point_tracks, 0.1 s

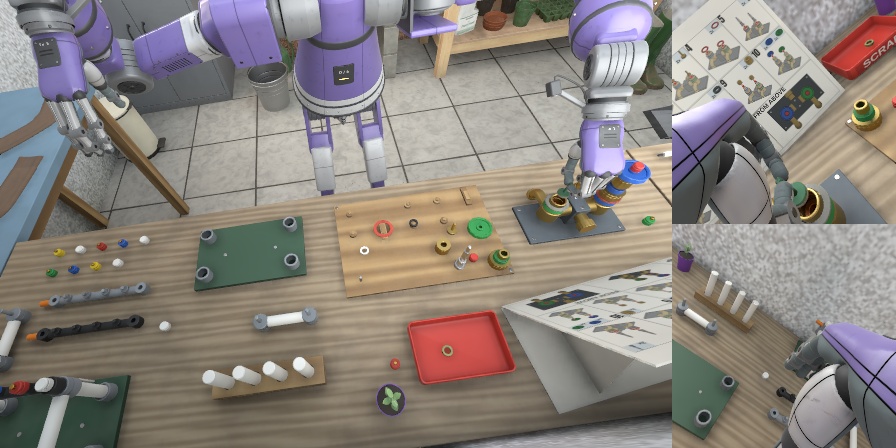R -391 -175 559, 10 52 85, 14 84 -53, 96, tips 15 -12 123, 21 106 124, 4 106 125, -13 107 122. L 463 -69 638, 9 58 81, 5 -81 58, 0, tips 18 -36 106, 19 -53 108, 6 -44 69, -10 -40 61. Base. Camera 663, -9 -52 -85
0: (52.5, 56.2, 0.457)
1: (117.9, 101.3, 0.590)
2: (102.4, 146.2, 0.528)
3: (0.015, -0.012, 0.123)
4: (0.021, 0.106, 0.124)
5: (0.004, 0.106, 0.125)
6: (-0.013, 0.107, 0.122)
10: (603.7, 141.0, 0.541)
11: (566.1, 184.7, 0.644)
12: (569.8, 192.3, 0.632)
13: (0.018, -0.036, 0.106)
14: (0.019, -0.053, 0.108)
15: (0.006, -0.044, 0.069)
16: (-0.010, -0.040, 0.061)
base: (0.000, 0.000, 0.000)

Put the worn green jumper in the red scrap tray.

0: (52.5, 56.4, 0.457)
1: (117.9, 101.4, 0.590)
2: (102.4, 146.3, 0.528)
10: (604.4, 140.0, 0.505)
11: (564.5, 186.5, 0.608)
12: (568.3, 194.6, 0.596)
13: (0.018, -0.039, 0.105)
14: (0.020, -0.051, 0.106)
15: (0.006, -0.044, 0.068)
16: (-0.010, -0.041, 0.060)
